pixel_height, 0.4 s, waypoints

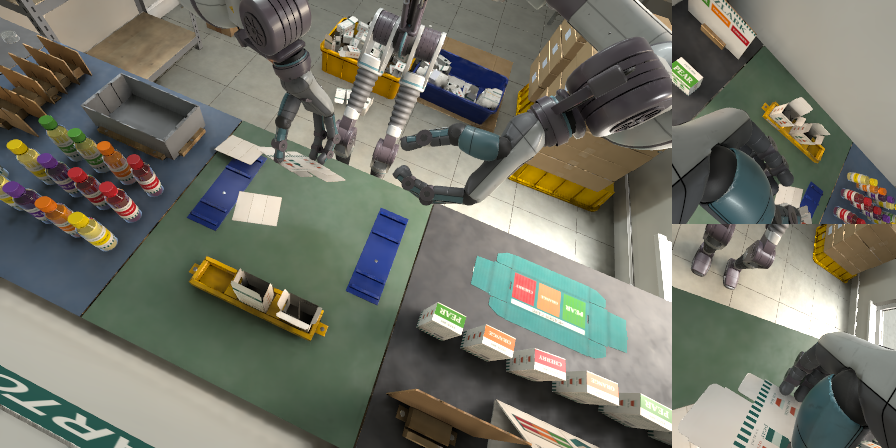R -10 532 440, -13 81 -58, 77 45 45, 78, tips 21 6 153, 30 103 154, 6 107 154. L 156 359 302, -88 31 37, 0 -76 65, 23, tips 22 -36 153, 30 -80 155, 6 -80 155. Base. Camera 711, 11 88 46, 99 -12 0

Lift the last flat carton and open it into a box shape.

R299148230446507511485t500504500i500498500m500499500 L407139387448521494501t500500500i500499499m500500499 B500500500
